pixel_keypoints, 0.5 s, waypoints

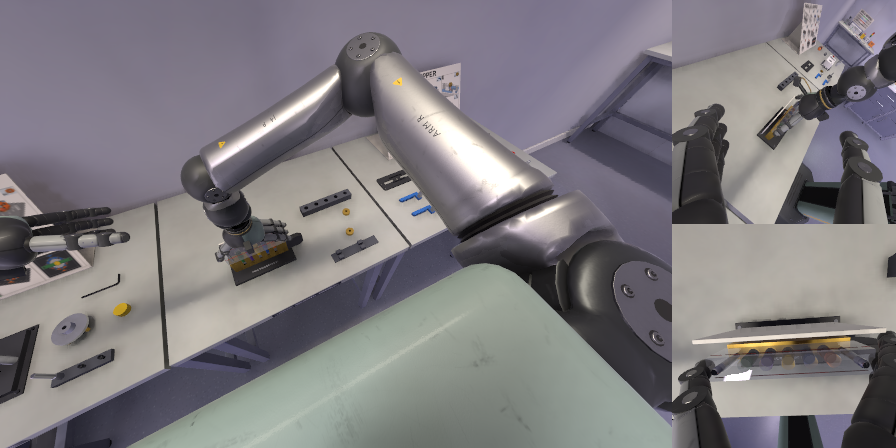R -234 62 632, -12 41 90, 89 -37 29, 126, tips 0 -88 137, 23 99 131, 0 96 132, -23 101 130. L -420 10 414, 62 -17 76, 78 18 -60, 126, tips 0 76 145, 23 -74 147, 0 -74 147, -23 -74 147. Base. Camera 653, 0 -58 -82

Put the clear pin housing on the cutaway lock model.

R407509510391549508442519508t500499500i500499500m500501500r500501500 L159530501 B500500500
